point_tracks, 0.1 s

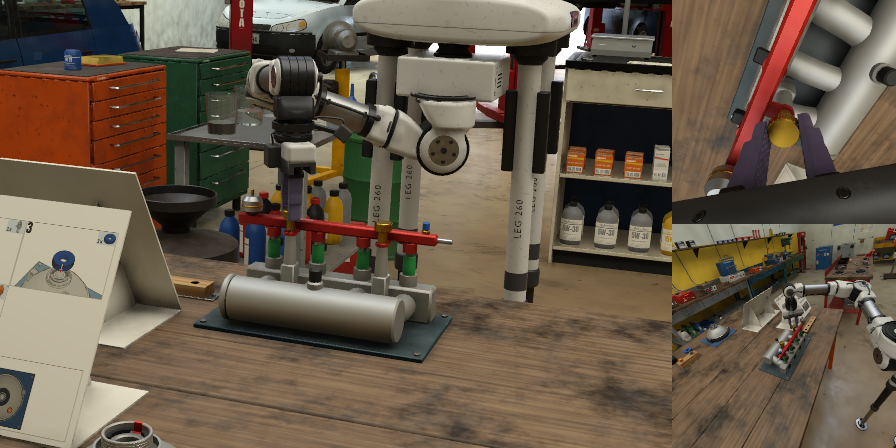R -75 -22 1706, -4 97 25, 33 25 -91, 27. Base. Camera 575, 4 -97 -24
0: (291.8, 138.9, 1.675)
1: (286.0, 206.7, 1.727)
2: (294.0, 213.4, 1.684)
base: (0.000, 0.000, 0.000)

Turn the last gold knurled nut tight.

0: (292.3, 139.7, 1.674)
1: (291.4, 209.3, 1.714)
2: (289.1, 212.1, 1.695)
